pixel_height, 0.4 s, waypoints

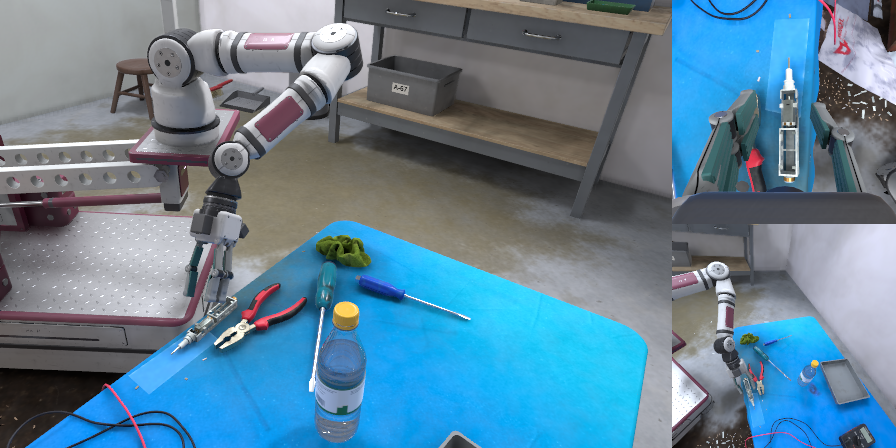R -212 599 725, -12 78 -62, -85 24 47, 54. Camera 680, 3 52 85, 100 -6 0

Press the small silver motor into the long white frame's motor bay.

R213268104500501500516
